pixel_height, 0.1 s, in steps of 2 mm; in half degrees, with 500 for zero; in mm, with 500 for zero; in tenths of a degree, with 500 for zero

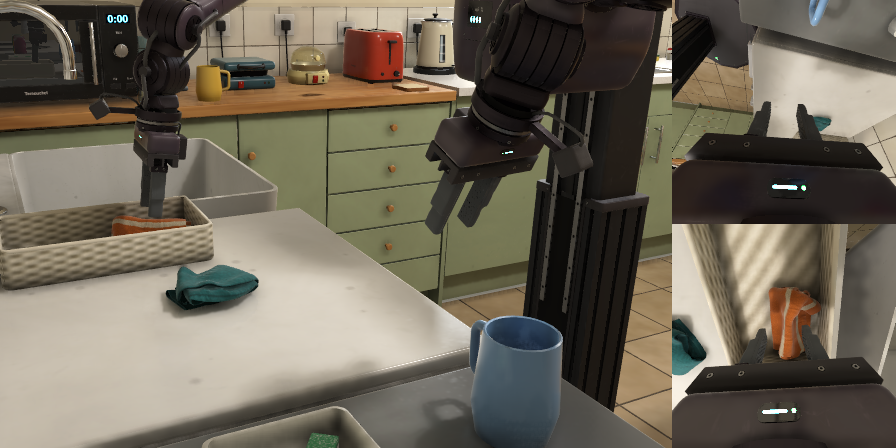R -288 335 1074, -13 99 -6, -43 0 90, 50. L 131 237 729, -24 90 37, -83 0 -55, 37. Base. Camera 1258, 1 32 95, 100 -2 0

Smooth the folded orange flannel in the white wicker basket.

R150203461 L452216511 B500500500
